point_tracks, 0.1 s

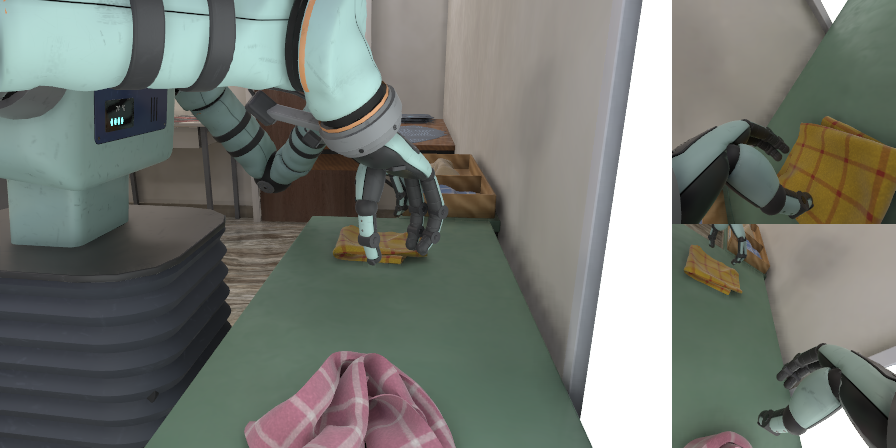R 55 19 465, 1 96 29, 80 -18 57, 39, tips 13 14 105, 18 65 105, 4 65 105. L 76 -27 875, 2 95 32, -91 -12 40, 51, tips 13 -8 104, 18 -71 105, 3 -71 105. Base. Camera 297, -1 -96 -29
0: (398.7, 110.2, 0.430)
1: (370.5, 251.0, 0.448)
2: (417.6, 238.1, 0.482)
3: (0.013, 0.014, 0.105)
4: (0.018, 0.065, 0.105)
5: (0.004, 0.065, 0.105)
10: (380.0, 137.3, 0.837)
11: (360.3, 205.1, 0.889)
12: (399.1, 209.3, 0.861)
13: (0.013, -0.008, 0.104)
14: (0.018, -0.071, 0.105)
15: (0.003, -0.071, 0.105)
base: (0.000, 0.000, 0.000)

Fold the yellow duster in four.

0: (398.7, 110.3, 0.430)
1: (370.4, 251.2, 0.448)
2: (417.5, 238.2, 0.481)
3: (0.012, 0.013, 0.105)
5: (0.004, 0.066, 0.105)
10: (387.0, 138.0, 0.818)
11: (366.8, 207.5, 0.868)
12: (406.2, 210.1, 0.850)
13: (0.013, -0.011, 0.104)
14: (0.018, -0.069, 0.105)
